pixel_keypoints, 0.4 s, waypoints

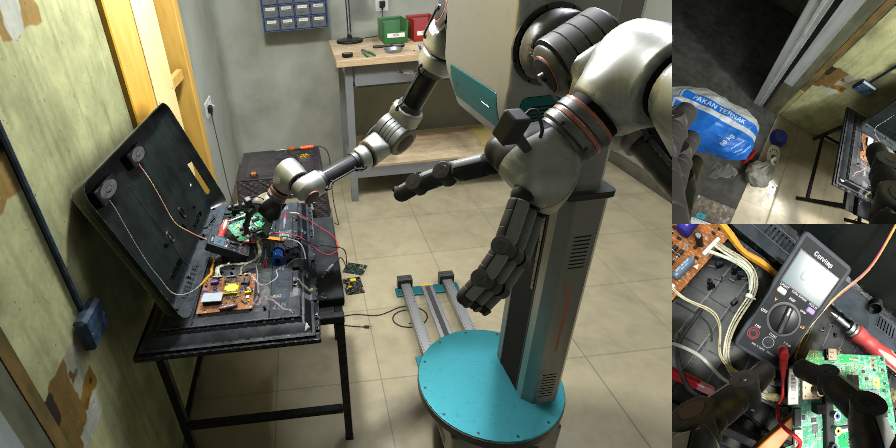R -260 29 1421, -57 73 38, -58 -68 45, 13, tips 0 -16 145, 23 102 130, 0 15 147, -23 102 130. L 108 15 482, -70 64 31, -38 -71 59, 126, tips 0 76 145, 23 -74 147, 0 -74 147, -23 -74 147. Base. Camera 855, -7 -86 -51

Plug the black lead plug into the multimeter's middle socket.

R434464464430512489426504488t500500500i500500500m500500500r500500500 L700403500 B500500500
